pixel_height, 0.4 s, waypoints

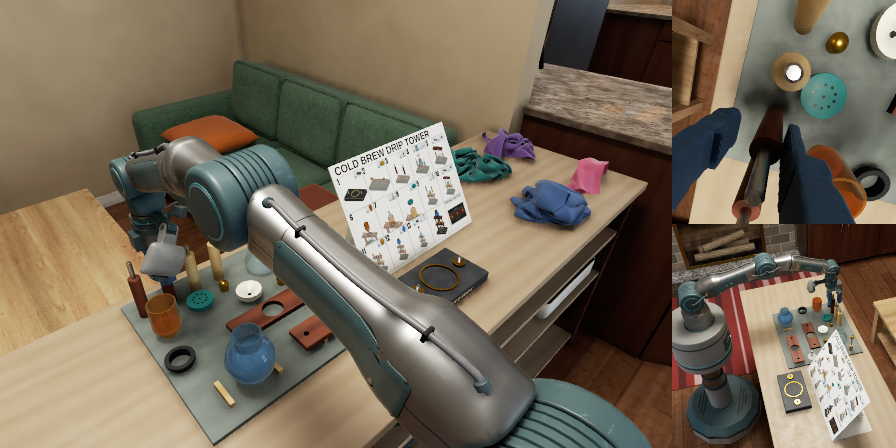R -363 622 712, -1 100 0, 69 0 -73, 42. Base. Camera 713, 0 56 83, 100 0 0

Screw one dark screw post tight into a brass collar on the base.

R165277089500499499474 B500499500
